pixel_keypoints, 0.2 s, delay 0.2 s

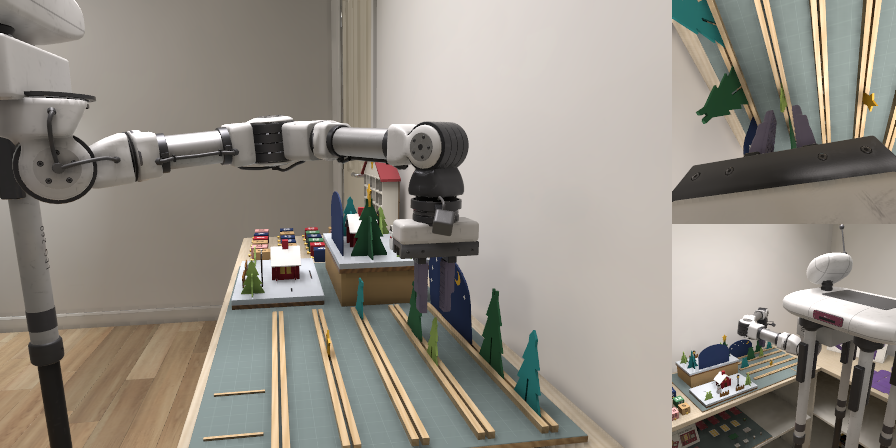R 141 114 672, 1 98 17, -99 4 -13, 24. Base. Camera 334, -1 -98 -17

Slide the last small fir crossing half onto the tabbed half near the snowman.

R598504502610624501581627502
